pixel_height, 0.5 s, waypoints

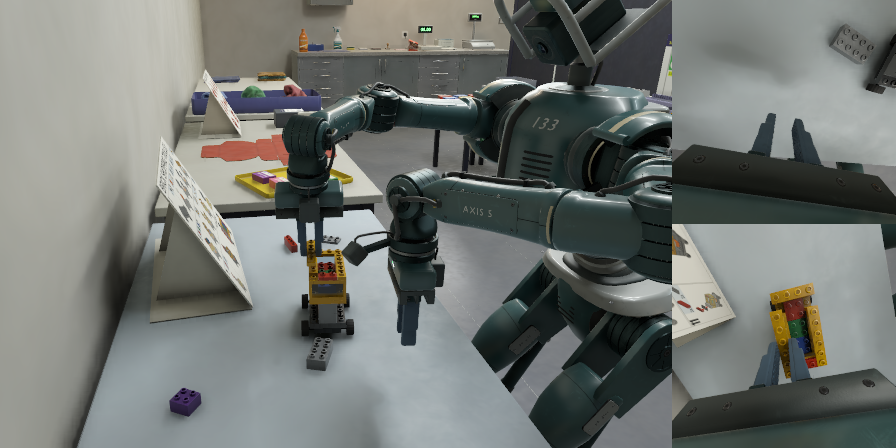R -44 379 874, 1 98 18, 100 -1 5, 14. L 103 428 684, -1 100 -1, -6 1 100, 24. Base. Camera 533, 0 36 93, 100 0 0

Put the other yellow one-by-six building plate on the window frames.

R309250149499500501486 L405329105 B500500500
